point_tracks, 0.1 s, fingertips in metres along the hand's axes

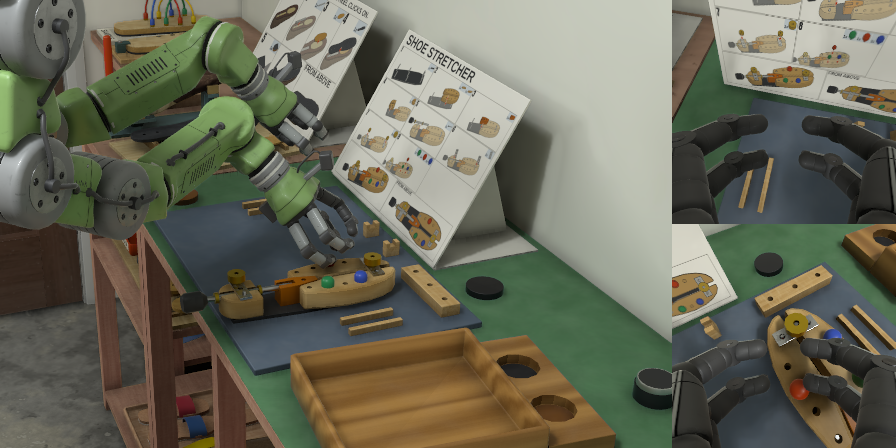R 15 37 1676, 69 69 22, -14 42 -90, 27, tips 18 -21 131, 18 22 131, -18 25 131, -18 -21 131. L -48 -140 1882, 55 53 65, 55 36 -75, 28, tips 18 22 130, 18 -21 130, -18 -22 131, -18 22 131. Base. Camera 816, 2 -90 -43
0: (289.4, 191.9, 1.650)
1: (347.2, 241.2, 1.697)
2: (343.1, 255.0, 1.655)
3 thumb: (0.018, -0.021, 0.131)
4 index: (0.018, 0.022, 0.131)
5 middle: (-0.018, 0.025, 0.131)
6 ring: (-0.018, -0.021, 0.131)
10: (264.4, 96.6, 1.804)
11: (313.9, 143.9, 1.864)
12: (298.9, 135.3, 1.900)
13 thumb: (0.018, 0.022, 0.130)
14 index: (0.018, -0.021, 0.130)
15 middle: (-0.018, -0.022, 0.131)
16 ring: (-0.018, 0.022, 0.131)
base: (0.000, 0.000, 0.000)

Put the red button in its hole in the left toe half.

0: (288.6, 187.7, 1.648)
1: (346.5, 237.2, 1.695)
2: (342.3, 250.9, 1.653)
5 middle: (-0.018, 0.018, 0.130)
6 ring: (-0.018, -0.021, 0.130)
10: (264.6, 96.6, 1.804)
11: (314.1, 143.9, 1.864)
12: (299.0, 135.3, 1.900)
14 index: (0.018, -0.022, 0.130)
